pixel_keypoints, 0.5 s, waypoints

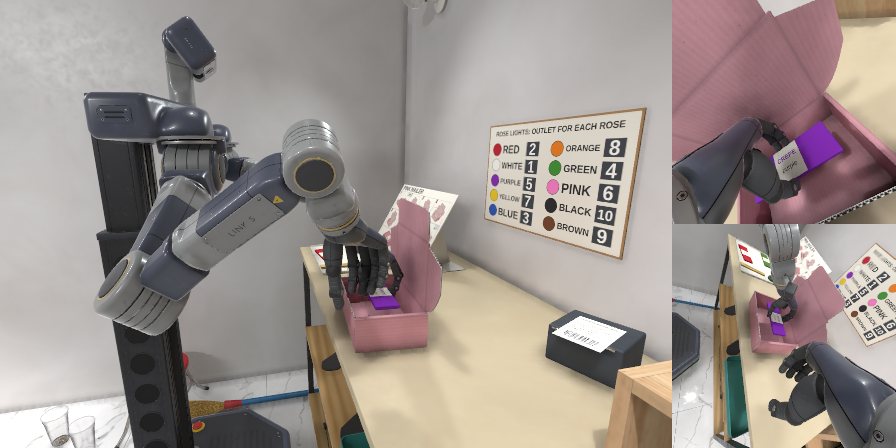R 18 106 523, 2 98 21, 47 -19 86, 42, tips 15 18 124, 21 75 126, 4 75 126, -12 76 121, -27 77 109. L 103 158 817, 2 98 22, -99 4 -11, 50, tips 15 -14 124, 24 -79 125, 7 -79 126, -10 -43 56, -22 -42 51. Base. Camera 414, -2 -98 -21

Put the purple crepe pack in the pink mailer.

R510487502503610505518590498t500500500i500501500r500500500l500500500 L542566520530636520552634517t501485498i500508499m500508499r500500500l500500500 B500500500
